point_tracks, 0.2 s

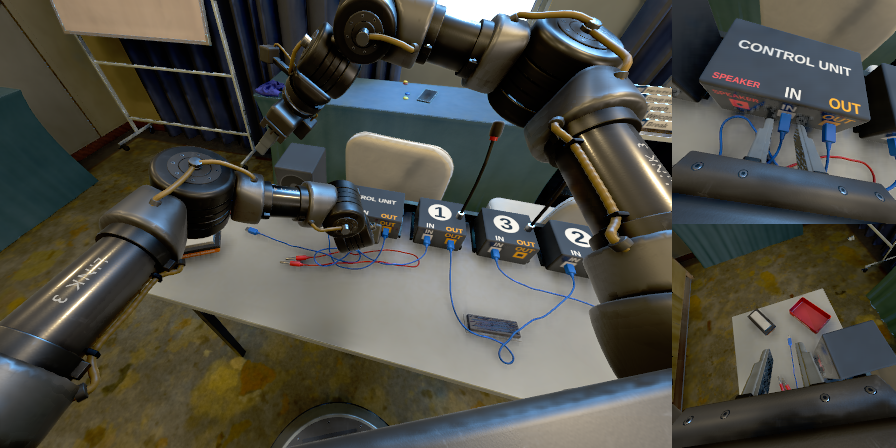R -139 -166 523, -62 33 71, 34 -70 63, 33. L 71 13 729, 17 -3 98, 97 18 -17, 30. Base. Head -9 48. Camera 610, 0 -67 -74
0: (297.3, 102.2, 0.439)
1: (259.9, 148.1, 0.507)
2: (272.9, 135.1, 0.540)
10: (356.1, 229.6, 0.611)
11: (368.8, 229.1, 0.724)
12: (351.5, 225.9, 0.733)
base: (0.000, 0.000, 0.000)
head: (-0.158, 0.838)

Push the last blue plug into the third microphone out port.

0: (297.2, 102.1, 0.438)
1: (259.8, 148.1, 0.506)
2: (272.8, 135.1, 0.540)
10: (354.7, 229.1, 0.571)
11: (368.4, 228.2, 0.685)
12: (349.0, 224.8, 0.693)
head: (-0.156, 0.839)
